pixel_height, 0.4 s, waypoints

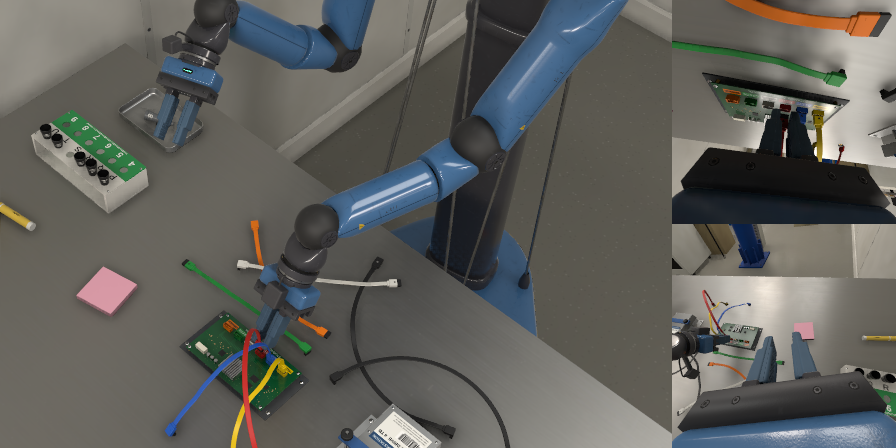R -226 1319 1280, -32 57 -76, -92 0 39, 25. L -59 1539 1026, -37 84 -40, 74 0 -67, 13. Camera 1589, 3 77 64, 100 -4 0

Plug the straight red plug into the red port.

R169134270 L264337049500500500487
